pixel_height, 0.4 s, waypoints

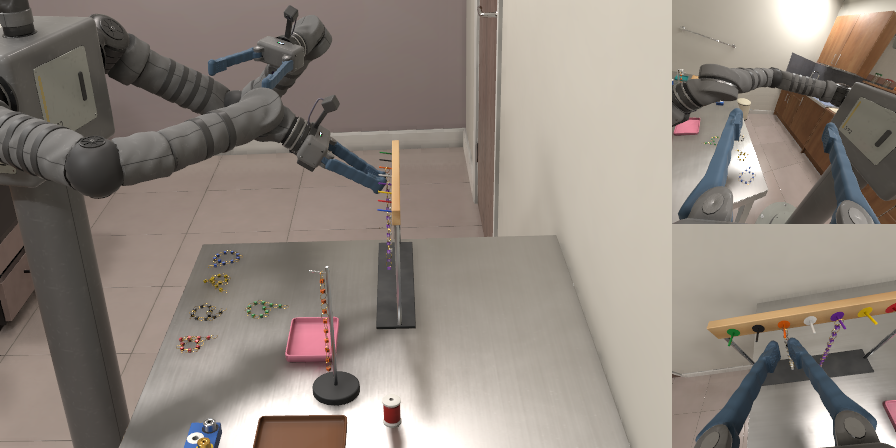R 37 681 1547, 82 57 -5, -5 -1 -100, 13. L -229 522 1752, -56 7 -83, -82 -17 54, 124. Camera 871, -3 44 90, 100 6 0

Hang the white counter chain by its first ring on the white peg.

R377178195
